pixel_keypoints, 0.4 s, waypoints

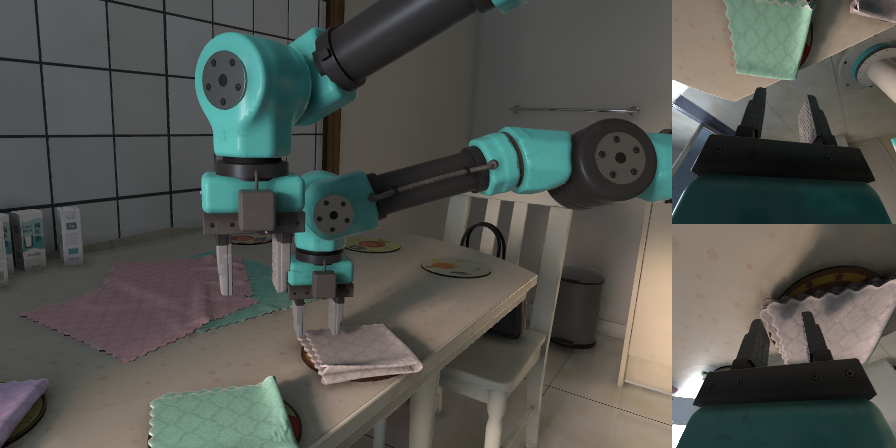R -29 151 761, -4 98 20, 97 -1 25, 42. L -83 53 509, -3 98 20, 97 -2 25, 42. Camera 340, 3 -98 -20

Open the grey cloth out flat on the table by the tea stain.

R483542502
